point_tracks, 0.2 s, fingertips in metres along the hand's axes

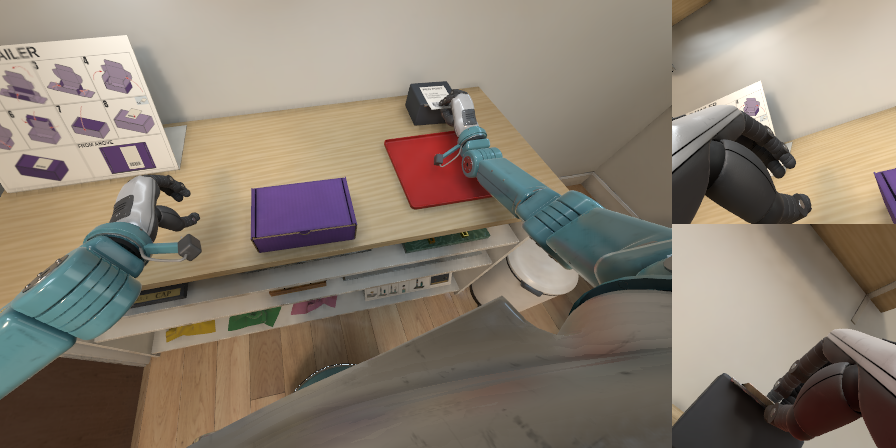R 305 -333 741, -12 -51 85, -6 -85 -52, 0, tips 15 39 124, 20 52 126, 4 52 125. L -257 -32 451, 12 0 99, 49 87 -6, 29, tips 15 -25 124, 21 -69 125, 4 -69 126. Base. Camera 528, 0 -53 -84
0: (466.2, 111.1, 0.638)
1: (442.4, 108.8, 0.746)
2: (443.5, 101.1, 0.735)
3 thumb: (0.015, 0.039, 0.124)
4 index: (0.020, 0.052, 0.126)
5 middle: (0.004, 0.052, 0.125)
10: (120.5, 197.7, 0.332)
11: (192.1, 216.7, 0.449)
12: (179.2, 192.0, 0.452)
13 thumb: (0.015, -0.025, 0.124)
14 index: (0.021, -0.069, 0.125)
15 middle: (0.004, -0.069, 0.126)
base: (0.000, 0.000, 0.000)

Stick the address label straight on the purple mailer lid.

0: (471.0, 103.5, 0.618)
1: (446.2, 99.8, 0.722)
2: (447.5, 91.7, 0.711)
3 thumb: (0.016, 0.046, 0.121)
4 index: (0.020, 0.044, 0.123)
5 middle: (0.004, 0.049, 0.124)
10: (131.7, 181.5, 0.338)
11: (193.8, 214.1, 0.453)
12: (184.6, 188.8, 0.461)
14 index: (0.021, -0.068, 0.126)
15 middle: (0.004, -0.069, 0.125)
